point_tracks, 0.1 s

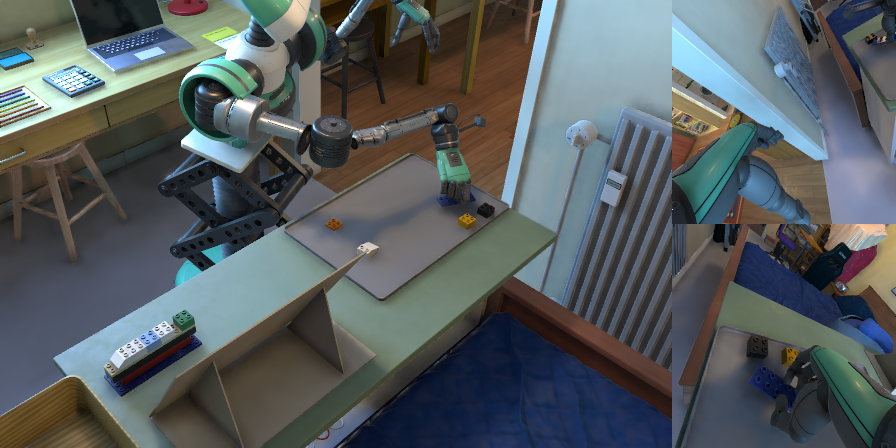R 309 -63 1784, -2 77 64, 29 61 -73, 7, tips 18 31 106, 18 62 108, 6 44 66, -10 40 59, -21 40 53. L 234 -538 2066, -1 77 64, -92 -25 29, 96, tips 15 12 123, 21 -106 124, 4 -106 125, -13 -107 122, -28 -104 102. Base. Camera 1115, 1 -77 -64
0: (460.6, 160.2, 1.707)
1: (452.2, 195.4, 1.794)
2: (456.6, 201.6, 1.774)
3: (0.018, 0.031, 0.106)
4: (0.018, 0.062, 0.108)
5: (0.006, 0.044, 0.066)
6: (-0.010, 0.040, 0.059)
7: (-0.021, 0.040, 0.053)
10: (416.6, 5.0, 1.990)
11: (394.7, 40.4, 2.083)
12: (431.6, 47.3, 2.050)
13: (0.015, 0.012, 0.123)
14: (0.021, -0.106, 0.124)
15: (0.004, -0.106, 0.125)
16: (-0.013, -0.107, 0.122)
17: (-0.028, -0.104, 0.102)
base: (0.000, 0.000, 0.000)

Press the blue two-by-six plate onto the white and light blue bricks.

0: (453.0, 156.4, 1.672)
1: (445.3, 193.3, 1.756)
2: (448.6, 197.9, 1.742)
3: (0.018, 0.035, 0.104)
4: (0.019, 0.057, 0.106)
5: (0.006, 0.044, 0.064)
6: (-0.010, 0.040, 0.057)
7: (-0.021, 0.040, 0.052)
10: (416.5, 4.9, 1.989)
11: (394.6, 40.3, 2.083)
12: (431.6, 47.2, 2.049)
